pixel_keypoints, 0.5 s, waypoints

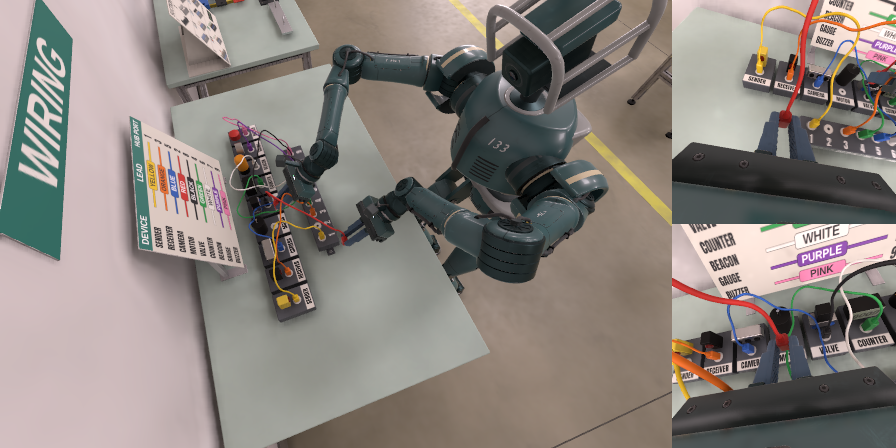R -166 -63 950, -65 57 51, -35 -82 46, 15. L 32 38 870, -70 54 47, -33 -83 45, 15. Base. Camera 1740, -5 -47 -88

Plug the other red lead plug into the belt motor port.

R458445531436485532434478525 L541487507506519503508528511 B500500500
